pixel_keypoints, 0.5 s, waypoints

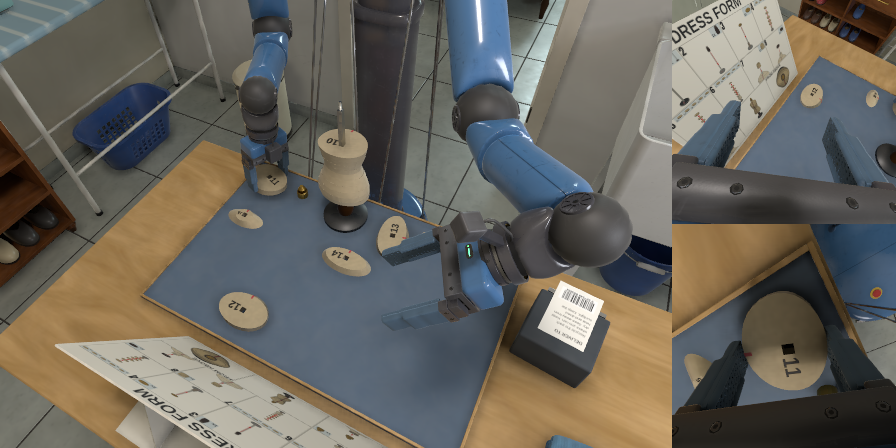R -161 -112 1108, -2 66 75, 75 -48 45, 77. L 74 78 580, -81 32 49, 7 -78 62, 82. Base. Camera 821, -5 -62 -78

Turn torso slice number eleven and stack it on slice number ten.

R428373494415425522451434476 L651551500 B500500500
